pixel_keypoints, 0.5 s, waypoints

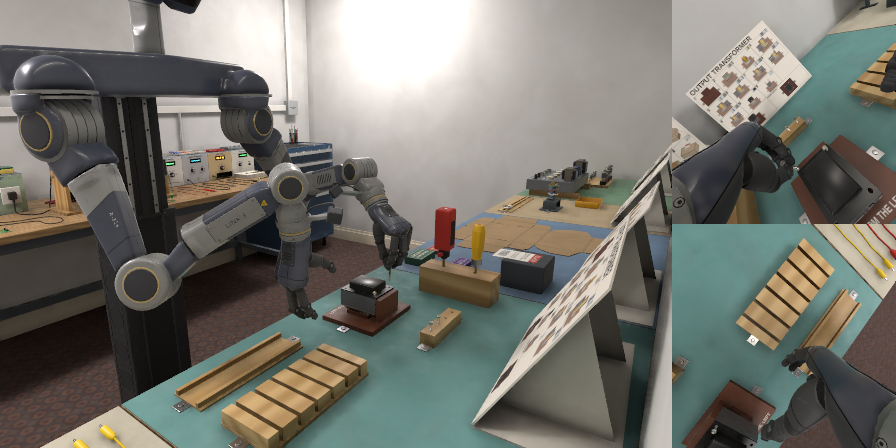R -31 135 893, 44 54 72, -42 83 -36, 88, tips 15 -5 124, 24 98 125, 6 99 126, -10 41 66, -21 39 59. L 123 91 1027, 2 98 20, -64 -14 76, 0, tips 15 -42 124, 24 -52 125, 7 -53 125, -10 -41 62, -22 -39 57. Base. Camera 479, -2 -97 -25

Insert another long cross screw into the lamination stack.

R453556500496561501471636499t500499500i500500500m500500500r500500500l501500500 L552478499549552499555556498t500500500i500500500m500500500r500500500l500500501 B500500500
